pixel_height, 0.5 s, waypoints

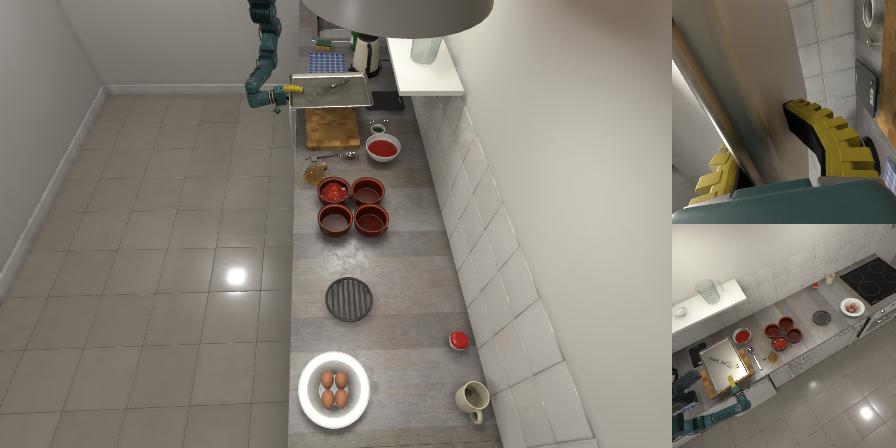R -127 1068 1516, 99 -13 10, 12 99 2, 3. Base. Camera 1298, 2 82 57, 100 -3 0

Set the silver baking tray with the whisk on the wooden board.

R302091232500500497497 B456501501
